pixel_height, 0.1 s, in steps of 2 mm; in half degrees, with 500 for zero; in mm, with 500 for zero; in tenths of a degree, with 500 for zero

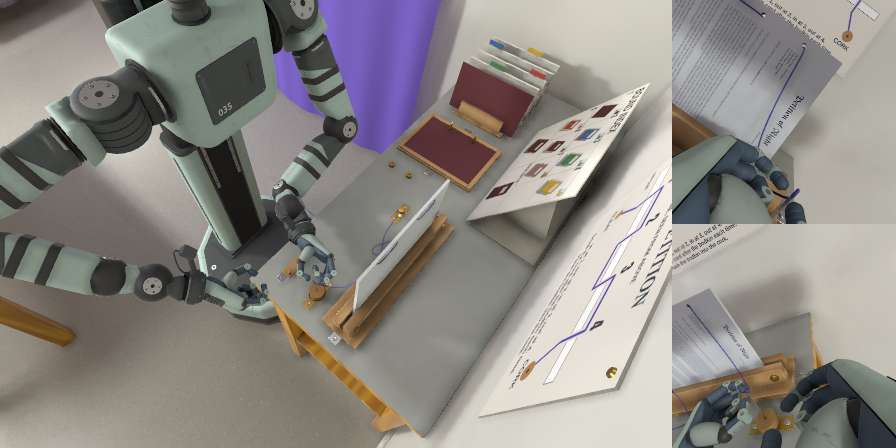R -150 729 298, 67 36 65, 59 27 -76, 10, tips 15 23 90, 14 56 92, 6 37 62, -9 33 56. L -48 772 304, -19 5 -98, -98 -1 19, 7, tips 15 -25 90, 15 -53 92, 5 -37 62, -9 -33 55. Base. Camera 1620, 0 86 51, 100 0 0

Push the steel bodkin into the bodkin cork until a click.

R261278445500500500501t500499500i500500500m500500500r500500499 L312283424500500500501t500500500i500500500m500500499r500500500
